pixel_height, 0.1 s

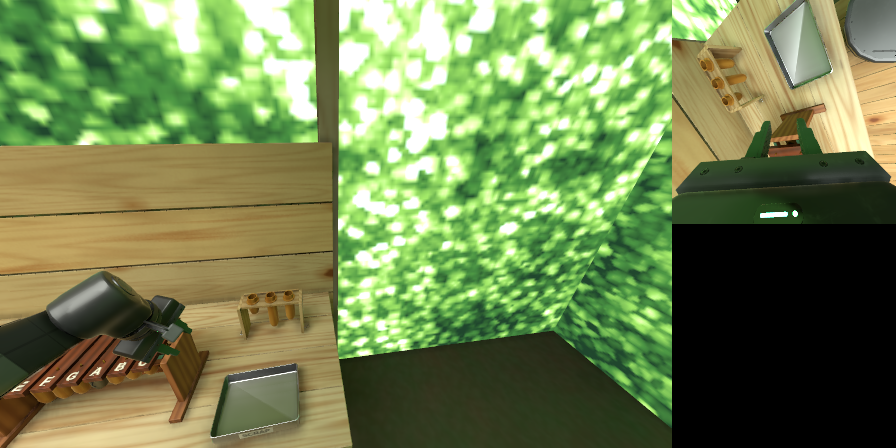R -364 460 362, 3 91 41, -20 41 -89, 36. Base. Camera 808, 0 41 91, 100 0 0

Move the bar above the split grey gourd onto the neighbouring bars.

R158349329518496499500 B500500500
